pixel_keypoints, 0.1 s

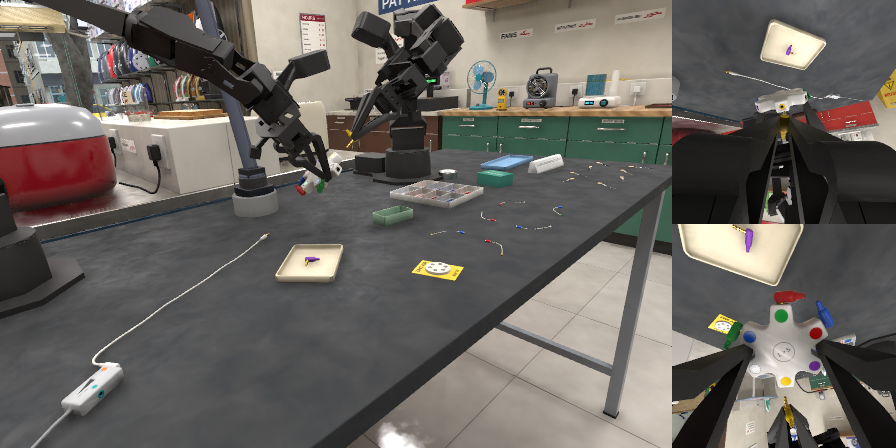R -25 -85 601, 61 61 51, -36 -36 86, 57. L 30 -141 602, -69 73 -4, 22 16 -96, 7. Camera 255, -6 -95 -32

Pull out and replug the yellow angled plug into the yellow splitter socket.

R428328500490423508475409493 L569281500518364506514365495
